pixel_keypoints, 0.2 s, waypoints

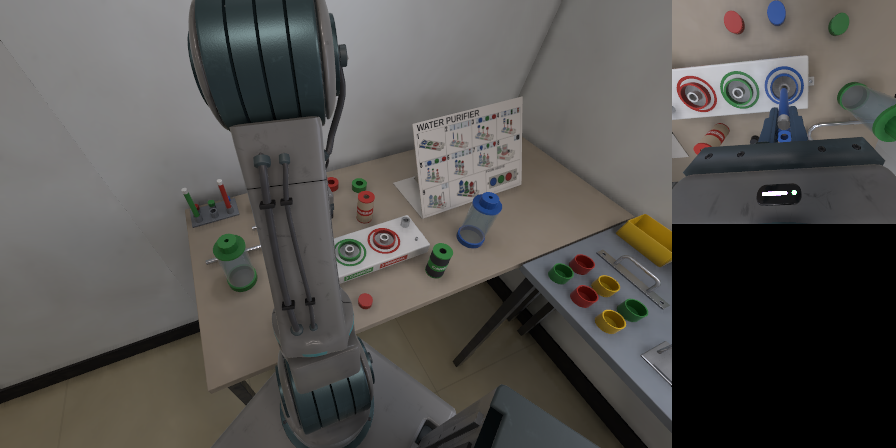R -64 17 755, 0 66 75, -93 28 -25, 14. Base. Head -52 49. Camera 1609, 0 -66 -75

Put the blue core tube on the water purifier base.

R469459502477510500468513505 B500500500 E500500
